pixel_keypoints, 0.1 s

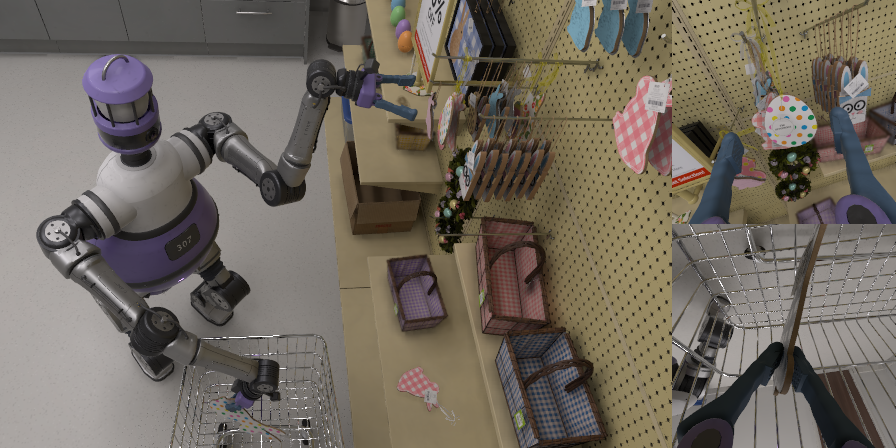R -302 525 1635, -55 56 62, -21 62 -75, 3. L 171 -291 1291, 98 16 14, -5 81 -58, 100. Camera 2306, 8 -58 -81

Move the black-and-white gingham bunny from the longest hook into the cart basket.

R415744500399753509393781491 L523294500
